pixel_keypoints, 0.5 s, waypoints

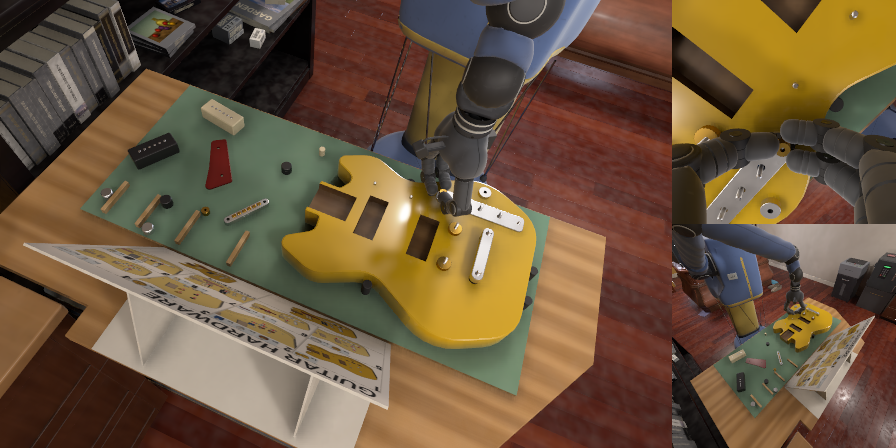R 188 -54 820, -7 53 85, -22 -84 50, 3, tips 0 -16 158, 15 6 157, -15 13 160. Base. Camera 716, 8 -52 -85

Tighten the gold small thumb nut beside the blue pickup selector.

R622384507599454509605446504t500507497i500500500m500494497 B500500500
